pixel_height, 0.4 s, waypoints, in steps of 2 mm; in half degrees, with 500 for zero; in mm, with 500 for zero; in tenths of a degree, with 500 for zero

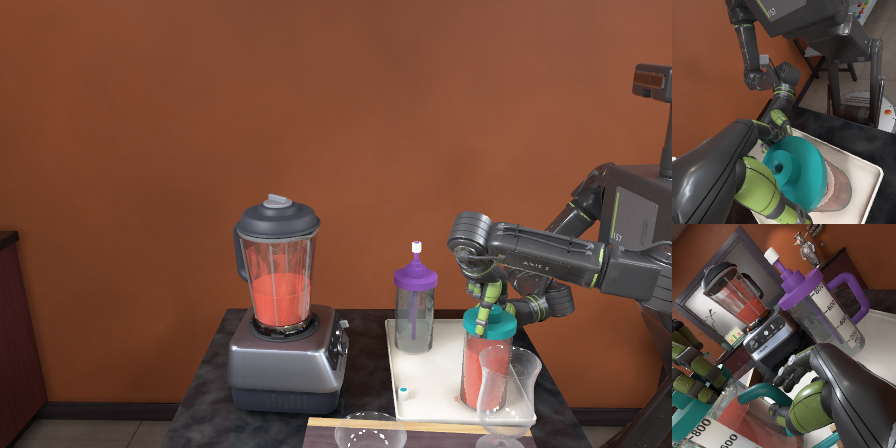R 298 576 1013, -52 17 -83, -85 -1 53, 20, tips 15 30 125, 24 64 125, 6 65 126, -10 40 66, -21 39 59. L 281 500 928, -1 100 0, -54 0 -84, 92, tips 15 8 124, 23 -99 126, 6 -98 126, -10 -43 56, -22 -42 51. Base. Camera 1604, 0 31 95, 100 1 0

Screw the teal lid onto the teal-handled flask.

R483331514500500500485t499504498i500500500m500501500r500500500l499500500 L488318552500500500487t501497501i500502501m501502500r500501500l500500500 B500500500
